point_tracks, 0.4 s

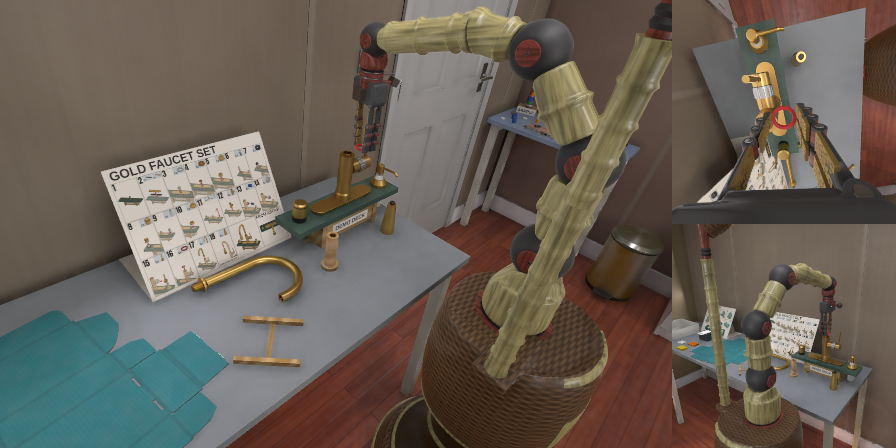R 80 -238 1219, -8 82 57, 57 51 -64, 39. Base. Camera 818, 9 -81 -57
0: (367.6, 100.0, 1.150)
1: (356.4, 137.0, 1.238)
2: (368.9, 144.7, 1.200)
base: (0.000, 0.000, 0.000)

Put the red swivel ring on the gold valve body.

0: (352.3, 101.2, 1.161)
1: (343.0, 138.2, 1.246)
2: (353.1, 144.7, 1.215)
